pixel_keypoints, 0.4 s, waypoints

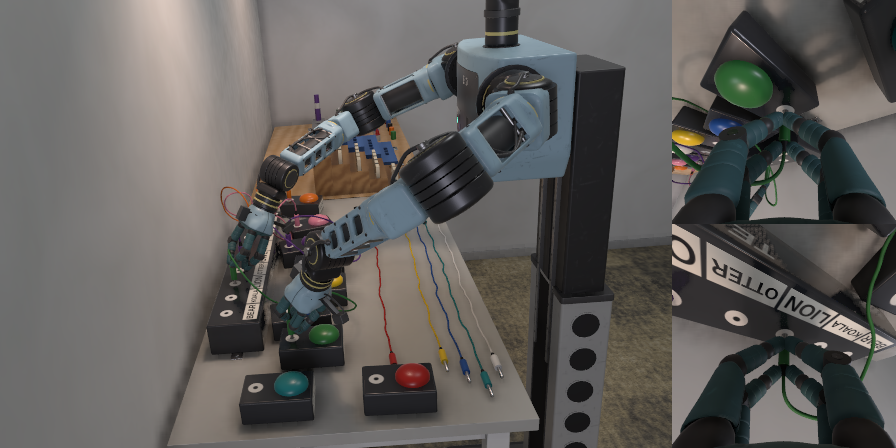R -217 87 1381, -41 91 7, 51 30 -81, 0, tips 19 -5 130, 19 7 131, -19 8 131, -19 -10 131. L -77 185 1176, -30 65 70, -70 35 -63, 0, tips 19 4 132, 19 -7 132, -19 -8 131, -19 9 131. Base. Camera 705, -8 -92 -38

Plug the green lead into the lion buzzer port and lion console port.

R426498506403565508407572505t500505497i500491496m500489495r500511495 L476603508456660507464653507t500491496i500512494m500512495r500488495 B500500500
